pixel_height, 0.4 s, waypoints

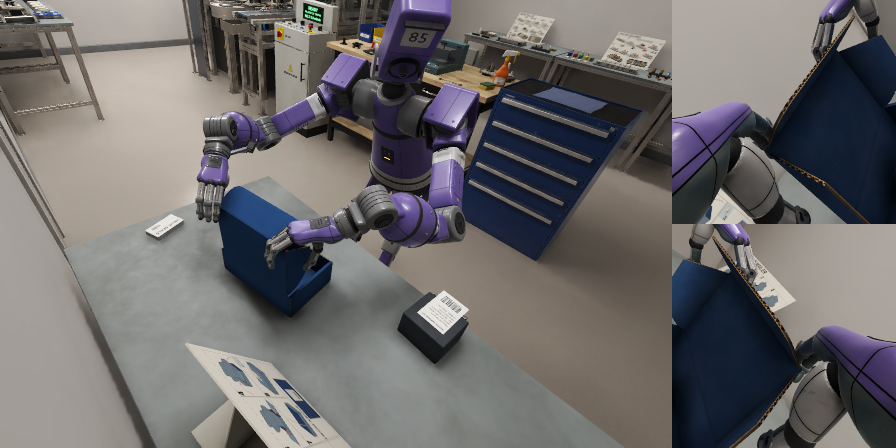R -247 535 663, -6 92 -39, 13 -38 -92, 68, tips 15 5 124, 21 88 125, 4 88 125, -13 89 122. L -49 534 511, -36 92 -16, 92 38 11, 68, tips 15 -6 124, 21 -88 125, 4 -88 125, -12 -88 122. Base. Camera 739, 6 63 77, 100 -10 0

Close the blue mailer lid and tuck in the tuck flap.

R220214203503517498501t500500500i500500500m500500500r500500500 L284257204503483497501t500501500i500500500m500500500r500500500
